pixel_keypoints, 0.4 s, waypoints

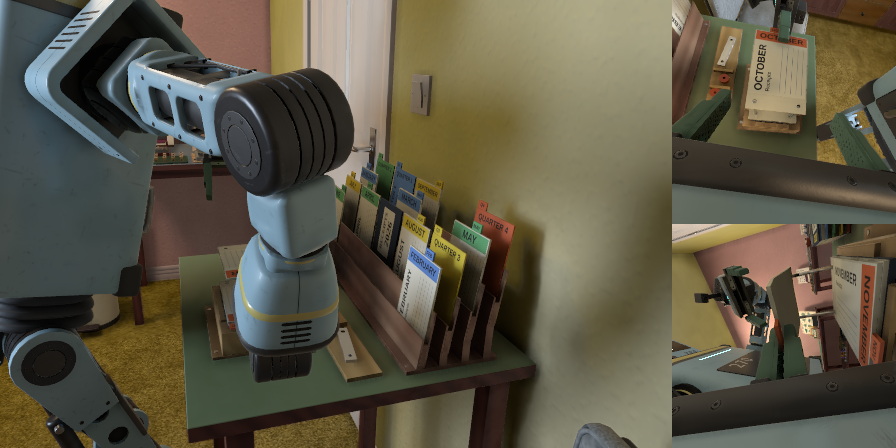R -128 79 824, -27 -39 88, -4 92 40, 3. L -178 -61 964, 14 86 -49, -98 4 -20, 110. Base. Camera 470, 2 -95 -31

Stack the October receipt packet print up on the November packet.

R431646506420577506421591504 L403376500371452500440449500 B500500500
